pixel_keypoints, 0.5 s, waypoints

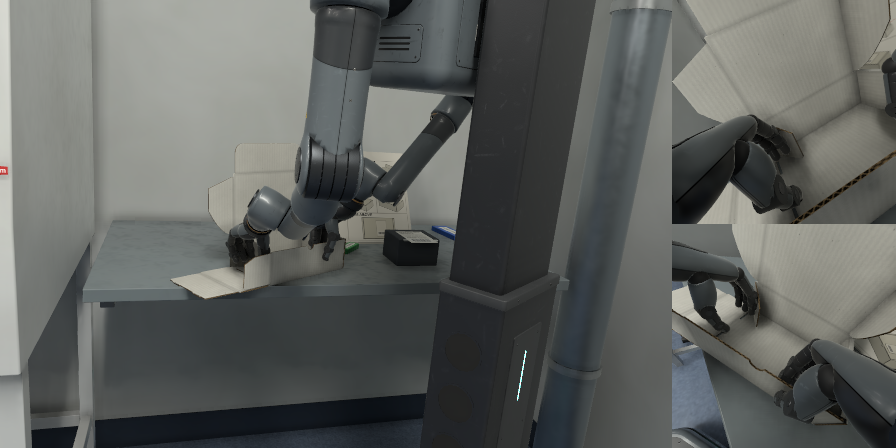R -31 77 1348, -6 99 -11, -77 2 63, 0, tips 17 40 121, 24 54 122, 6 54 122, -13 53 121. L -191 85 1296, -1 86 51, 62 40 -67, 46, tips 17 -15 124, 26 -77 125, 6 -78 124, -15 -79 121. Base. Camera 1224, 8 -97 -22

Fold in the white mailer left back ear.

R491478501491550500485550500t503525488i499488495m500495498r500497499 L419484526429556530411534528t500500500i500499500r500500500 B500500500
